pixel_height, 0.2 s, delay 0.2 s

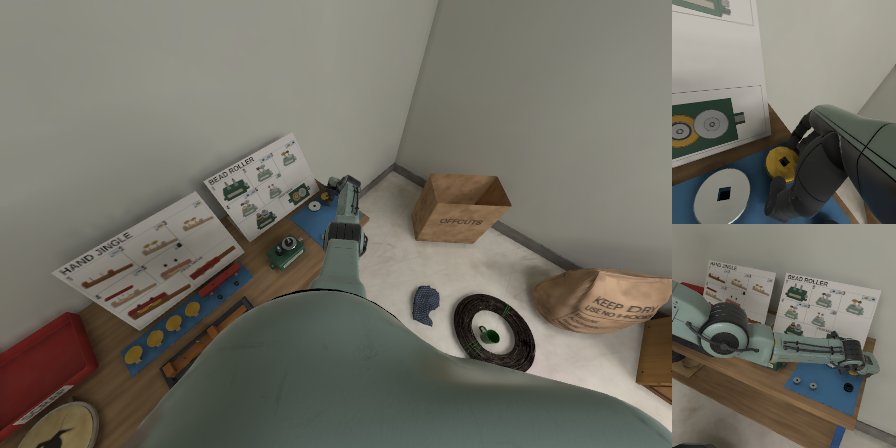R -45 839 737, -38 93 1, 4 1 100, 30, tips 22 22 131, 22 89 131, 8 53 78, -13 50 70. Camera 841, 0 82 57, 100 0 0

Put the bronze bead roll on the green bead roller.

R325193027500499500485t501516496i502485495m499501499r500502498
